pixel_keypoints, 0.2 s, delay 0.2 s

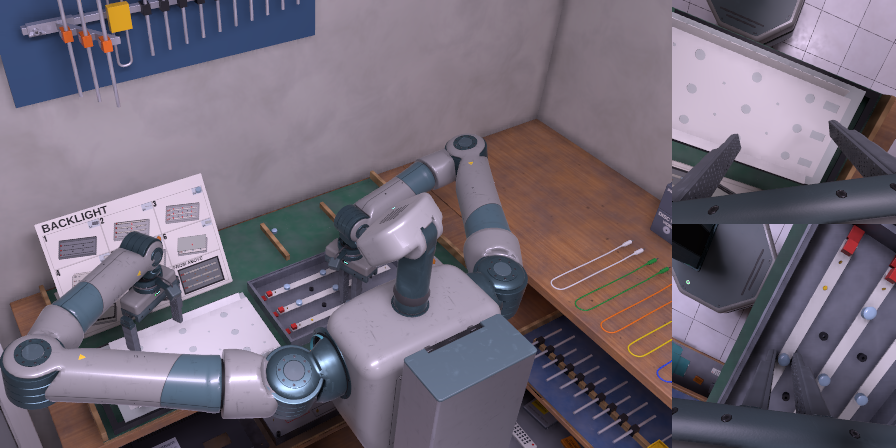R 34 197 1888, -2 77 64, -78 -41 47, 23. L -402 254 1657, -2 77 64, -48 55 -68, 128. Base. Camera 1393, 2 -77 -64

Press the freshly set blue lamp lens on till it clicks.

R514556495 L315611500301699500343635500 B500500500
